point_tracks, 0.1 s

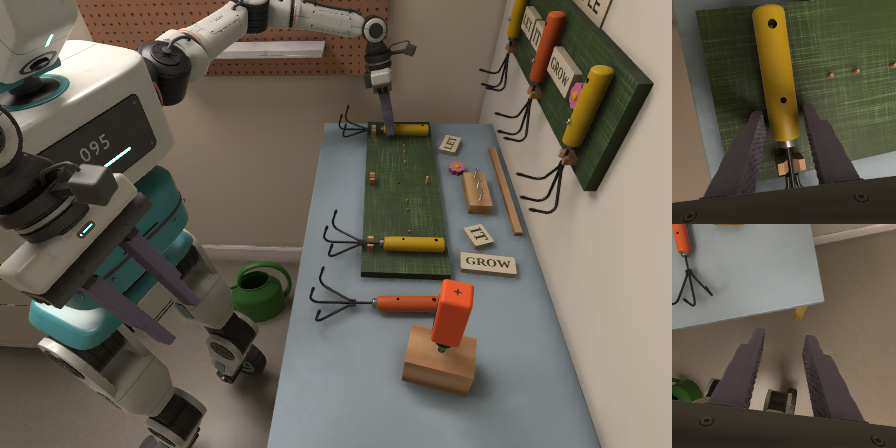R -190 107 482, 38 68 63, -38 74 -56, 40. L 152 -272 1158, 23 82 52, -9 55 -83, 40. Base. Camera 1545, -5 -70 -71
0: (96.9, 249.0, 0.407)
1: (188.1, 292.9, 0.499)
2: (157.5, 336.8, 0.466)
10: (381.8, 83.8, 1.095)
11: (389.1, 130.3, 1.133)
12: (388.8, 122.6, 1.182)
base: (0.000, 0.000, 0.000)

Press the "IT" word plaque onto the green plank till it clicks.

10: (382.0, 81.6, 1.091)
11: (389.2, 128.4, 1.129)
12: (388.9, 120.8, 1.178)
